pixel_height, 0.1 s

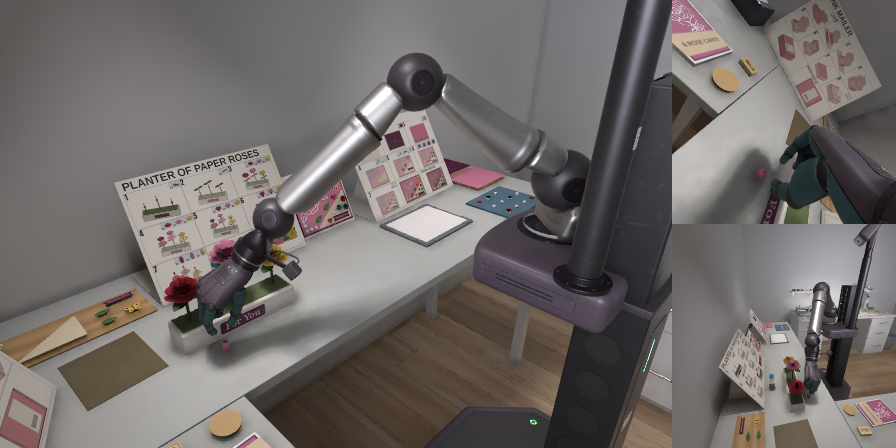R -230 579 746, -17 97 18, -74 0 -67, 13, tips 15 27 124, 15 66 125, 6 44 74, -10 40 66, -22 39 59. Base. Camera 645, -1 44 90, 100 2 0

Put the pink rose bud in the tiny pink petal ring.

R222324066500500500499t500500500i500500500m500500500r500500499l500500501 B500500500
